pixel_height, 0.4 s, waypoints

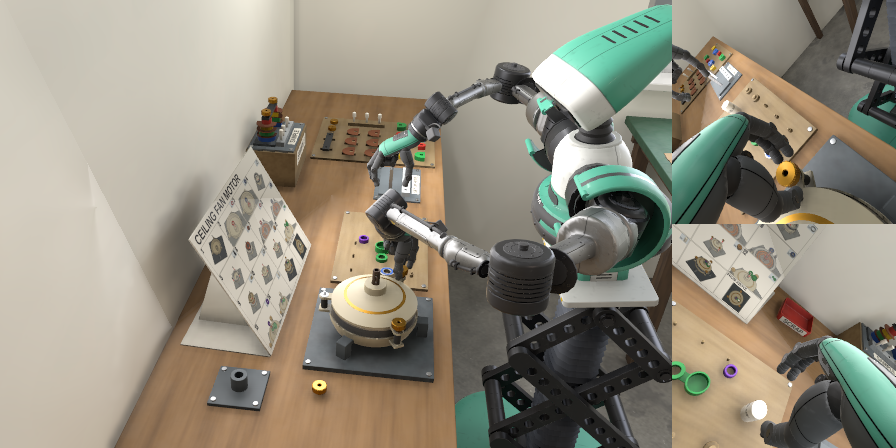R 163 775 1489, 0 100 -1, -100 0 9, 56, tips 15 11 124, 24 82 125, 7 82 126, -10 40 66, -21 39 60. L 170 824 1177, 0 100 -1, -40 -1 -92, 34, tips 15 -23 124, 24 -71 125, 6 -71 125, -10 -40 66, -21 -39 60. Base. Camera 926, 2 52 85, 100 -3 0

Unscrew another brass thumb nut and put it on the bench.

R390180150500500500501t500500500i500500500r500500499l500500500 L402267102500603499501t500500500m500500500r500500499l500500500 B500500500
